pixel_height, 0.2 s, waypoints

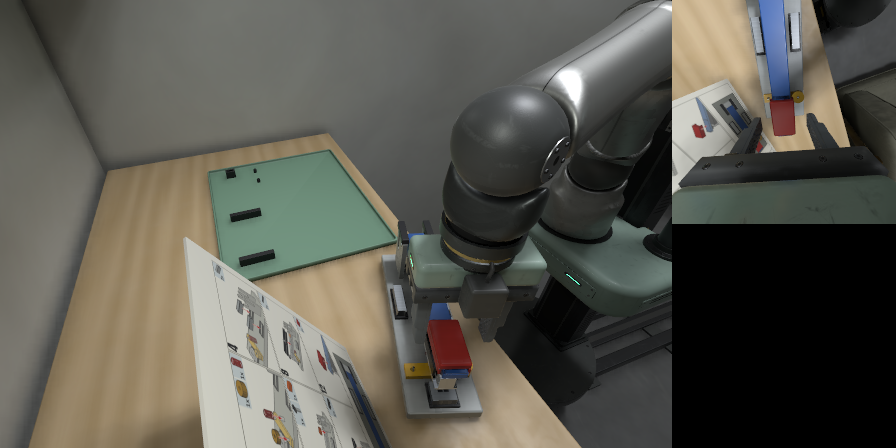R 121 343 242, 0 100 0, 100 0 1, 64. Camera 469, -2 62 78, 100 2 0

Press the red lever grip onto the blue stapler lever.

R466297167500500501516
